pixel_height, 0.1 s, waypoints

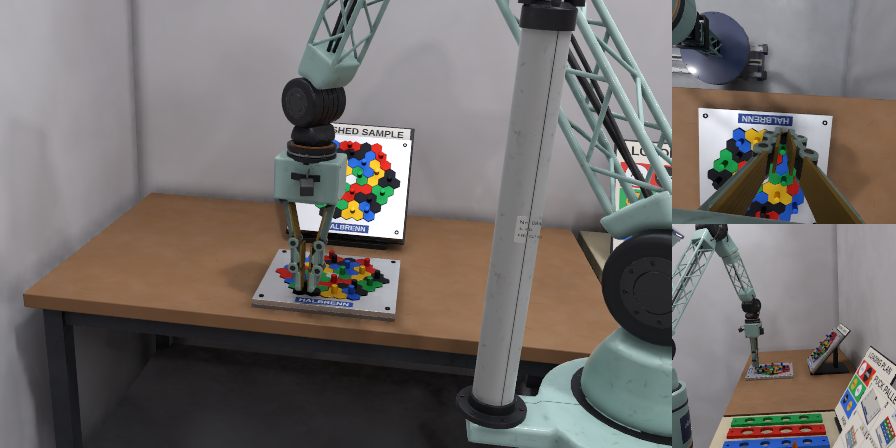R -27 556 1245, 0 100 0, -98 0 20, 11. Base. Camera 609, 2 34 94, 100 -5 0

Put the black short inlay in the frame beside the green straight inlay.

R306278051499500500489 B500500500
